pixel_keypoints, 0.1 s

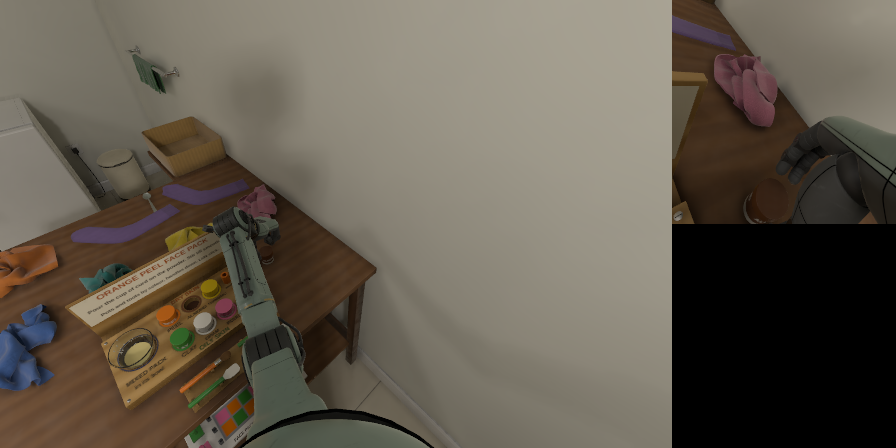R -241 80 982, 0 72 69, 31 -66 68, 58, tips 20 18 149, 31 95 150, 9 95 149, -13 48 79. Base. Head 0 44. Camera 814, 0 -72 -70

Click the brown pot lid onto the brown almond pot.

R417503482418555483430529484t500500500i500500500m500500500 B500500500
